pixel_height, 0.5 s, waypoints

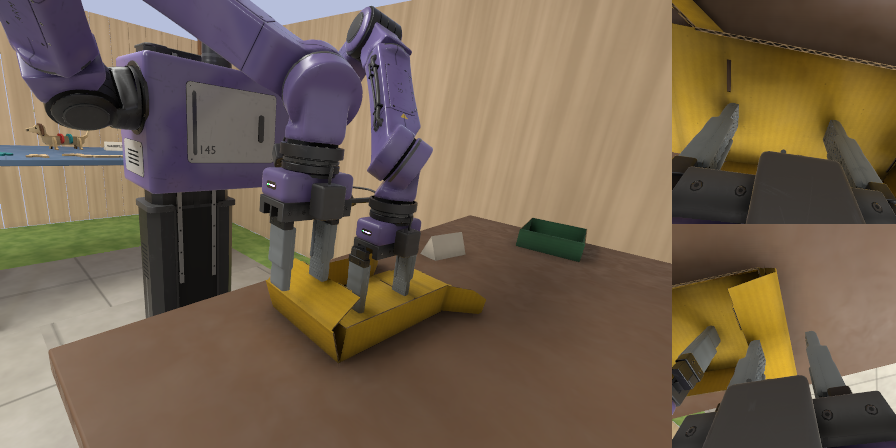R -26 169 368, -2 100 -2, -76 -2 -65, 45. L 93 240 470, 0 100 0, -76 0 -65, 93. Base. Camera 254, 3 27 96, 100 -10 0

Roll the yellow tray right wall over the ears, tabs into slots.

R307299044500500499501 L378298004500500500501 B500500500
